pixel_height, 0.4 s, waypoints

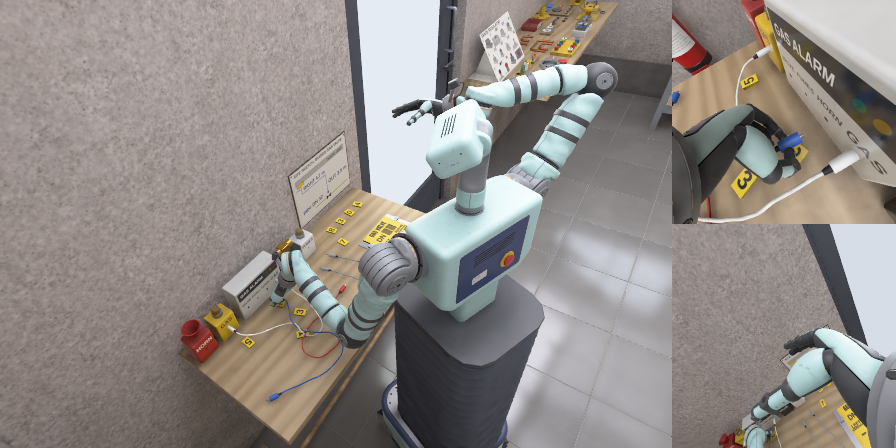R 117 595 1061, -92 23 -32, -29 16 94, 81, tips 13 -10 103, 18 89 104, 3 90 105. L -327 1153 905, -9 88 47, 55 -35 76, 5, tips 15 -26 90, 15 -49 92, 5 -38 54. Base. Camera 1186, -8 67 73, 99 11 0

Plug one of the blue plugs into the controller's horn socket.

R401116591500500500500 L274294034500494501495t501496499i501503498m500500500 B500500500
